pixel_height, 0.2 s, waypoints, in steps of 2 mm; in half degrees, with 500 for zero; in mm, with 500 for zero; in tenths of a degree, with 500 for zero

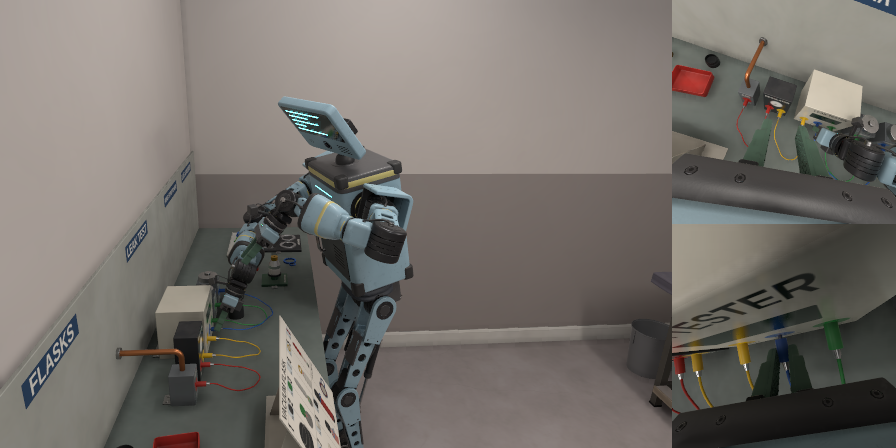R -379 918 1571, -40 87 -30, -11 28 95, 13. L -252 601 1429, -62 77 -14, -21 1 98, 31. Base. Camera 1776, 1 32 95, 100 -2 0

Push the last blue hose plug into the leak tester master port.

R211325430500501504487 L245257586500500499500 B501500500
